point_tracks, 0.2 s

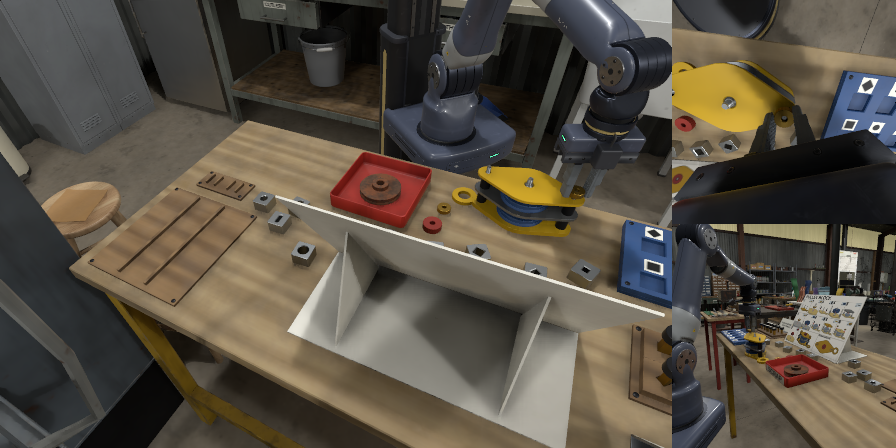R 428 -62 742, 5 71 70, 100 2 -9, 26. Camera 607, -6 -71 -70
0: (603.2, 129.7, 0.658)
1: (562.5, 188.0, 0.744)
2: (589.8, 188.3, 0.740)

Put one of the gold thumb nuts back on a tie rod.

0: (602.8, 130.4, 0.659)
1: (570.1, 187.0, 0.747)
2: (582.2, 190.8, 0.739)
